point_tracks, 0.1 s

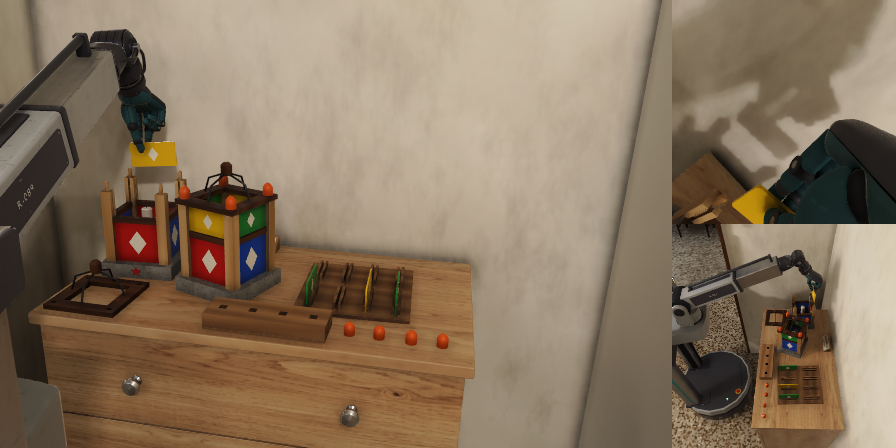R -415 -168 1344, 5 96 27, 6 -28 96, 0, tips 15 40 122, 23 54 121, 6 53 123, -8 28 65, -17 31 56. Base. Camera 1492, 3 -95 -33
0: (133.1, 87.2, 1.312)
1: (139.3, 145.2, 1.335)
2: (142.7, 143.7, 1.354)
3: (0.015, 0.040, 0.122)
4: (0.023, 0.054, 0.121)
5: (0.006, 0.053, 0.123)
6: (-0.008, 0.028, 0.065)
7: (-0.017, 0.031, 0.056)
base: (0.000, 0.000, 0.000)

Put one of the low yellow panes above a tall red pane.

0: (133.3, 89.1, 1.313)
1: (139.2, 147.0, 1.336)
2: (142.6, 145.5, 1.355)
3: (0.016, 0.052, 0.117)
4: (0.022, 0.050, 0.120)
5: (0.005, 0.046, 0.119)
6: (-0.008, 0.028, 0.064)
7: (-0.017, 0.031, 0.057)
